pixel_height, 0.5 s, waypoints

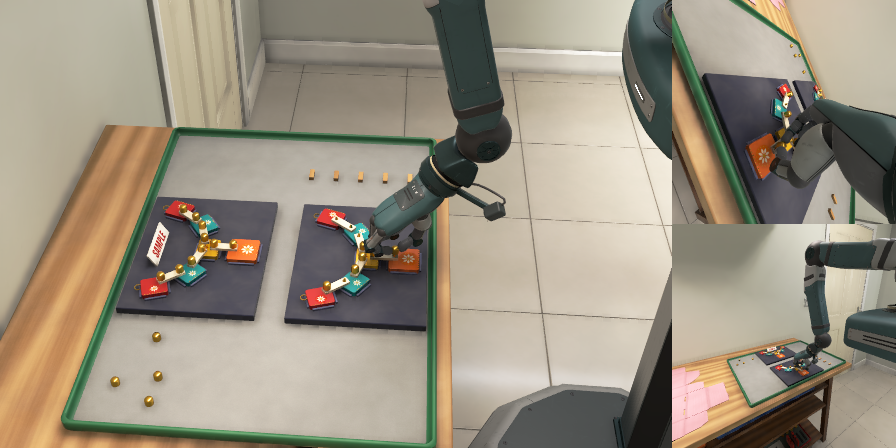R 78 905 976, -7 98 20, -94 0 -34, 2, tips 18 34 106, 18 57 108, 6 44 68. Base. Camera 945, -1 66 75, 100 1 0

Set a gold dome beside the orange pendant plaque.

R390252034500501500498t500502499i500498499m500500500 B499500500
